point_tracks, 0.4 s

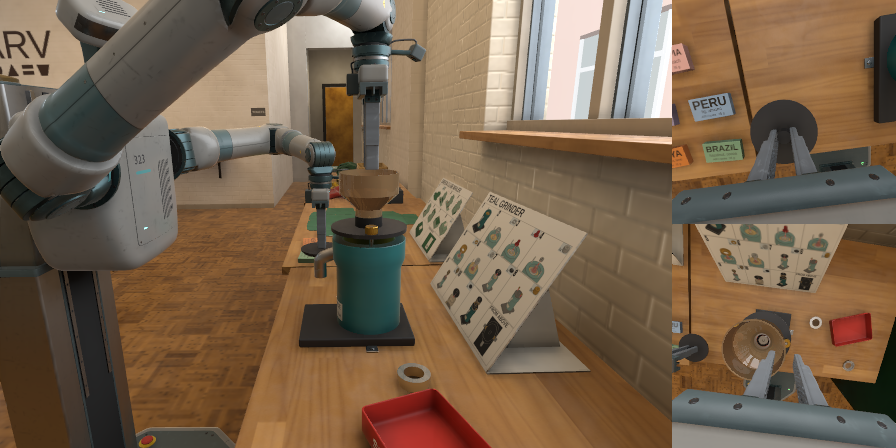R 66 -117 766, 2 97 24, -1 24 -97, 34. L -42 55 1198, 1 97 24, 0 24 -97, 22. Base. Camera 449, -2 -97 -24
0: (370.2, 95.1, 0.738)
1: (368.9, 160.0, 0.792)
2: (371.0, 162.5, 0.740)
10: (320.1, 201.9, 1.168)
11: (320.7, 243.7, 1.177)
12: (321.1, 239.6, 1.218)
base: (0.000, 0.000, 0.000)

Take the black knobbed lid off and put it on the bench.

10: (319.9, 224.2, 1.186)
11: (320.7, 264.7, 1.198)
12: (321.1, 260.9, 1.231)
